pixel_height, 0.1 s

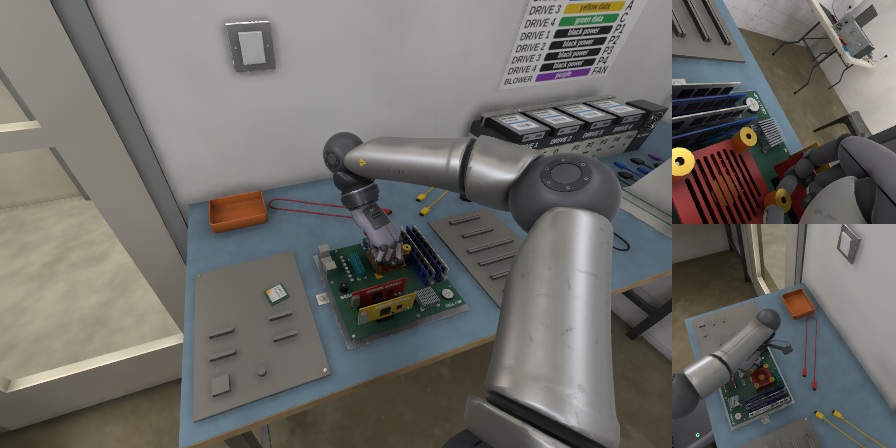R 83 418 369, 0 100 1, 61 0 -80, 4, tips 15 27 90, 16 49 91, 6 38 53, -9 36 47. Base. Head -30 42. Camera 477, 0 67 74, 100 0 0

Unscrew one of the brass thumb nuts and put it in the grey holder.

R382257059499429500496t500508497i501491495m500500500r500500500 B500500500 E499500
